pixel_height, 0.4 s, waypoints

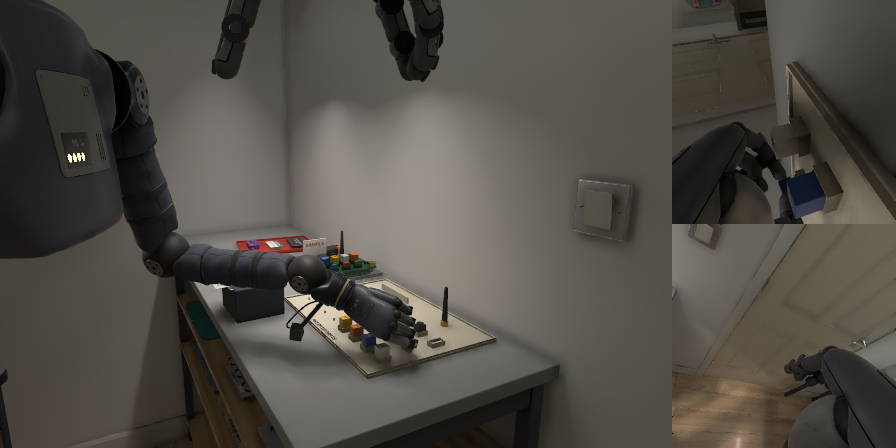R -9 -39 304, 0 100 0, 100 0 6, 96, tips 15 -12 123, 21 106 124, 4 106 125, -13 107 122, -28 104 102. L 133 386 775, 75 53 38, -45 1 89, 7, tips 19 -31 106, 18 -61 108, 7 -45 65, -10 -42 58, -21 -41 53. Base. Camera 414, 0 21 98, 100 0 0

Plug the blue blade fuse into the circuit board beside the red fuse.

R320058454 L409341022500500500497t500499499i501502499m500500500r500500500l500500500 B500500500
